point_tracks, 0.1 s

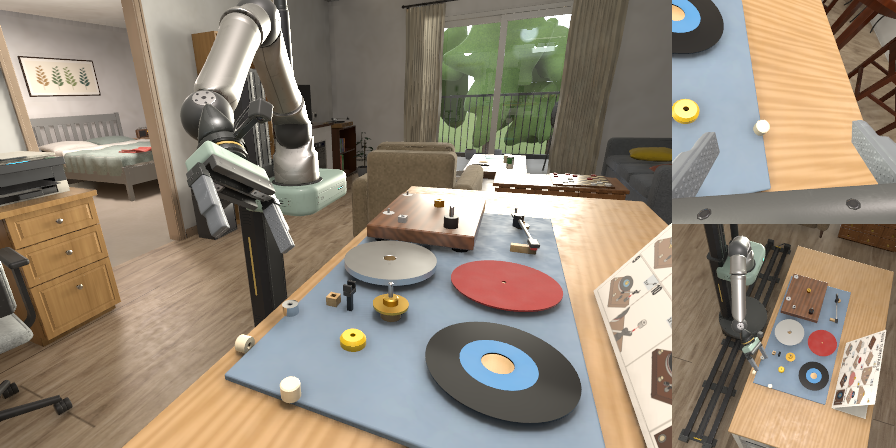R -100 13 450, 42 78 -45, -50 -22 -84, 110. Base. Camera 343, -4 -94 -33
0: (226.4, 164.6, 0.505)
1: (286.2, 242.5, 0.505)
2: (213.6, 221.9, 0.396)
base: (0.000, 0.000, 0.000)

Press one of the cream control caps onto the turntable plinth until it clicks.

0: (231.3, 178.1, 0.501)
1: (298.3, 250.2, 0.490)
2: (207.1, 246.7, 0.396)
